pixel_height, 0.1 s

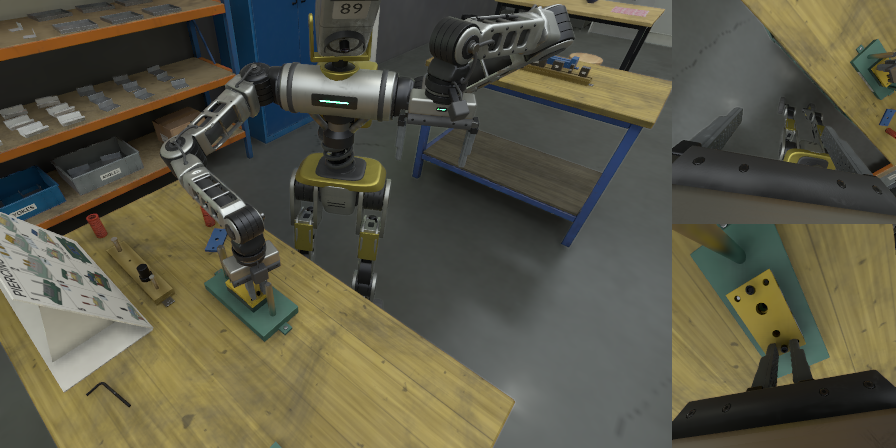R -173 703 543, 0 100 0, 82 0 57, 18. L 189 387 629, 0 100 0, -98 0 19, 110. Base. Camera 776, 1 67 74, 100 -1 0

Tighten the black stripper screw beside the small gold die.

R257290073500447500500 B500500500
